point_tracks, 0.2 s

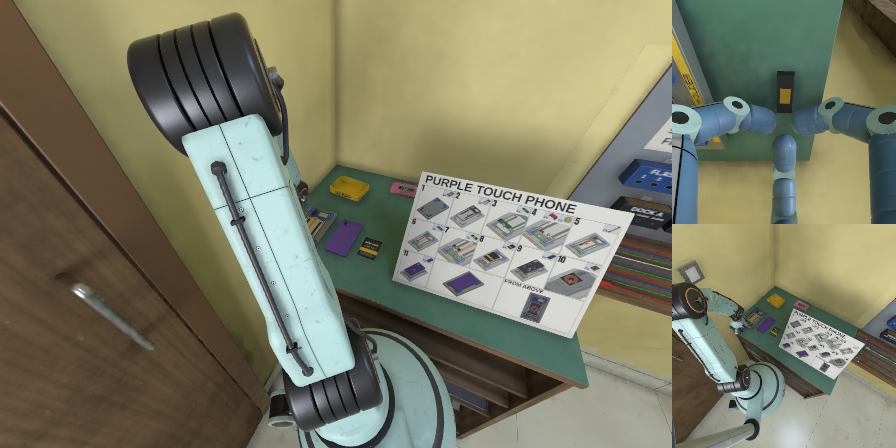R -163 89 765, -21 65 73, -80 31 -50, 14, tips 0 -15 133, 13 8 133, -12 7 133. Base. Head -97 43. Camera 599, 0 -73 -68
0: (283.0, 227.0, 0.678)
1: (285.8, 250.5, 0.774)
2: (275.6, 254.6, 0.757)
3: (0.000, -0.015, 0.133)
4: (0.013, 0.008, 0.133)
5: (-0.012, 0.007, 0.133)
base: (0.000, 0.000, 0.000)
head: (-1.698, 0.749)

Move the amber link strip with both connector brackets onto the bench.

0: (282.2, 222.8, 0.667)
1: (285.1, 247.2, 0.763)
2: (274.9, 251.3, 0.747)
4: (0.012, 0.007, 0.133)
5: (-0.013, 0.008, 0.133)
